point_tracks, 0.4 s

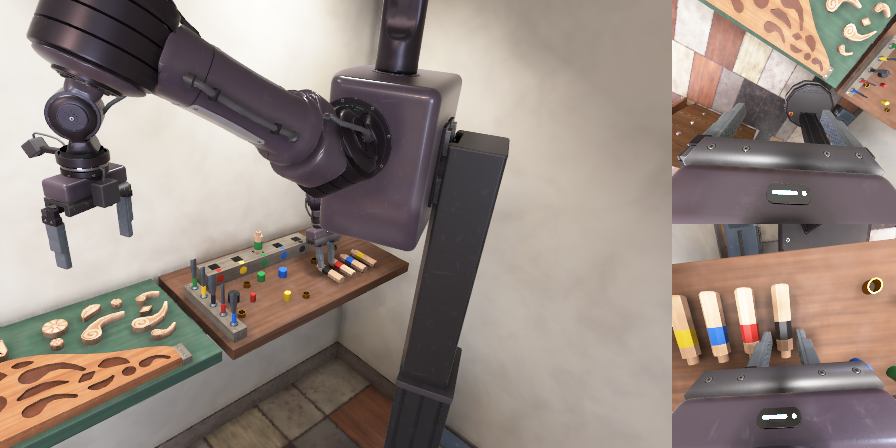R -31 123 1426, 9 96 25, -72 24 -66, 35. L -382 31 705, -9 90 43, 36 -37 86, 110. Base. Camera 765, 9 -90 -43
0: (321.7, 225.5, 1.396)
1: (331.4, 258.7, 1.444)
2: (319.0, 263.7, 1.408)
10: (84.9, 171.2, 0.654)
11: (127.0, 227.1, 0.761)
12: (59.8, 260.5, 0.649)
base: (0.000, 0.000, 0.000)

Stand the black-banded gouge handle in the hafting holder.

0: (321.1, 232.5, 1.407)
1: (330.8, 265.1, 1.455)
2: (318.6, 270.3, 1.419)
10: (84.9, 171.2, 0.654)
11: (126.9, 227.1, 0.761)
12: (59.8, 260.5, 0.650)
